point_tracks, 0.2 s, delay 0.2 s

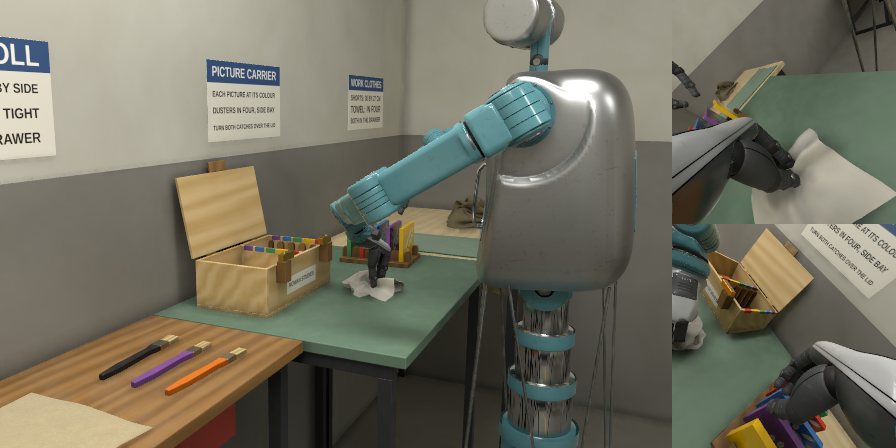R 168 -42 1846, -8 98 19, -99 -9 7, 17, tips 15 31 125, 21 63 125, 4 62 126. L 106 145 1652, -1 98 18, -64 13 -76, 3, tips 15 -34 126, 22 -52 126, 3 -52 127. Base. Camera 465, 1 -98 -18
0: (397.9, 166.5, 1.823)
1: (400.4, 209.0, 1.845)
2: (387.5, 207.8, 1.847)
3: (0.015, 0.031, 0.125)
4: (0.021, 0.063, 0.125)
5: (0.004, 0.062, 0.126)
10: (377.3, 233.7, 1.631)
11: (373.7, 280.7, 1.643)
12: (378.9, 278.9, 1.660)
13: (0.015, -0.034, 0.126)
14: (0.022, -0.052, 0.126)
15: (0.003, -0.052, 0.127)
base: (0.000, 0.000, 0.000)

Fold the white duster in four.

0: (397.8, 166.6, 1.823)
1: (400.3, 209.1, 1.845)
2: (387.3, 207.9, 1.847)
3: (0.015, 0.031, 0.124)
5: (0.004, 0.063, 0.126)
10: (381.1, 207.8, 1.630)
11: (377.8, 254.9, 1.644)
12: (382.4, 253.6, 1.659)
13: (0.019, -0.073, 0.108)
14: (0.019, -0.028, 0.115)
15: (0.005, -0.040, 0.120)
